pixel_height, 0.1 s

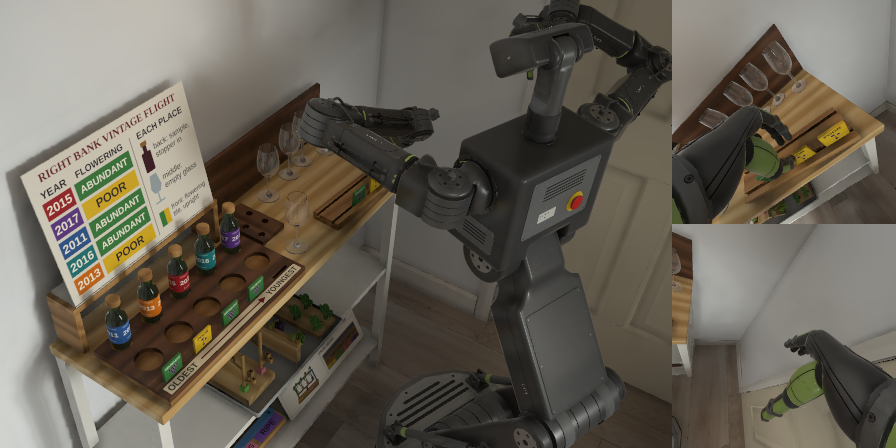R 501 925 1744, 0 100 0, -35 0 94, 96, tips 15 -12 123, 21 106 124, 4 106 125, -13 107 122, -28 104 102. L 151 1164 1613, -6 100 4, 77 7 -63, 22, tips 15 -28 125, 24 -65 125, 7 -65 125, -10 -41 66, -21 -39 60. Base. Camera 1256, 3 65 76, 100 -4 0

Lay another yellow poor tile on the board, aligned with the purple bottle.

R517063331500500500500 L374170079500500500499t500500499i500500500m500500500l500500500 B500500500
